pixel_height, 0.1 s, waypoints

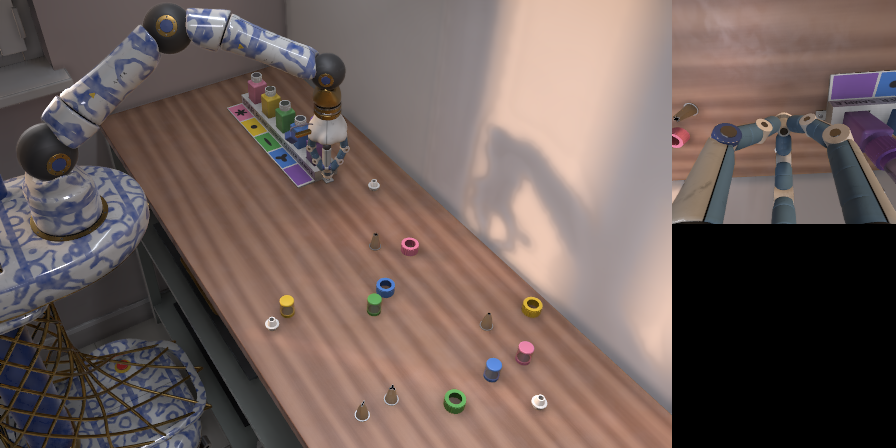R -13 998 1254, 0 100 1, 3 -1 100, 9, tips 0 -13 146, 11 6 147, -11 6 146. Base. Camera 1110, 0 69 73, 100 -1 0

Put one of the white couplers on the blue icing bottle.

R299134155501499501491t500511494i482491489m517491489 B500500500
